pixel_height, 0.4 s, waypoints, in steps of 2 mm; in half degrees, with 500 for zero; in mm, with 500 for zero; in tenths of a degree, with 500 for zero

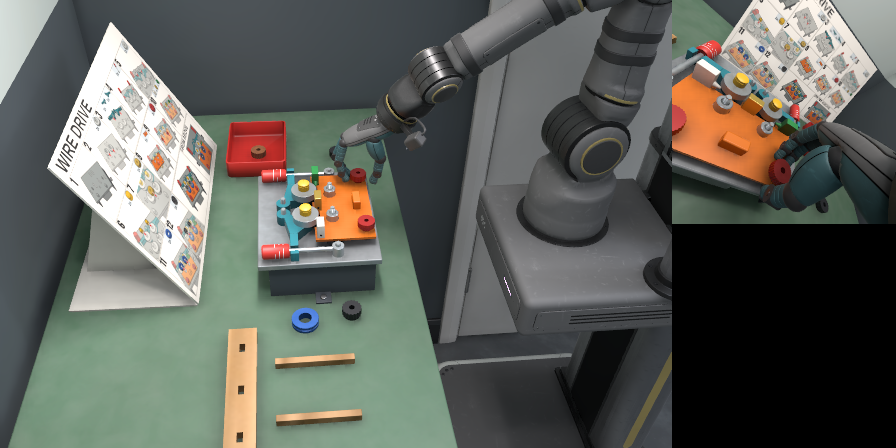R 39 659 879, 2 100 0, -96 2 28, 31, tips 13 17 105, 20 61 105, 5 61 106. Base. Camera 1583, 0 66 76, 100 0 0

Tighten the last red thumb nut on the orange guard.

R357172463500411502501t500500500i500500500m500500500 B500500500
